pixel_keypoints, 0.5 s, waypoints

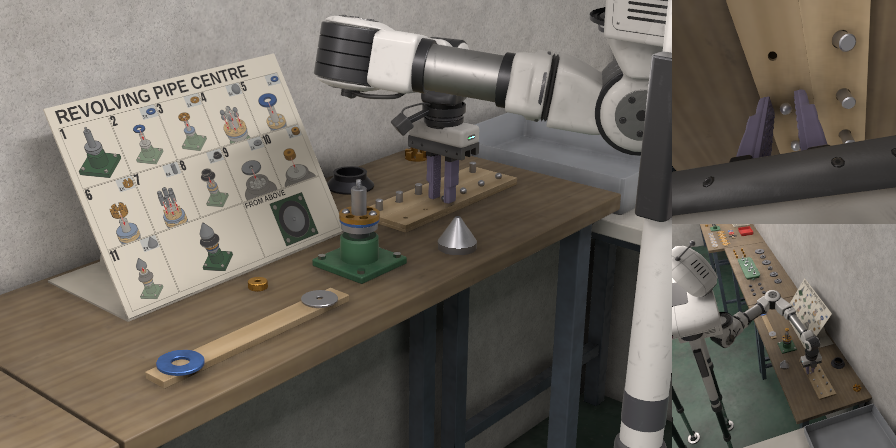R 175 -51 1842, 1 93 37, -72 -24 65, 22. Base. Camera 1524, -2 -93 -37

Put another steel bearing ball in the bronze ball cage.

R606350500611456503598451498 B500500500
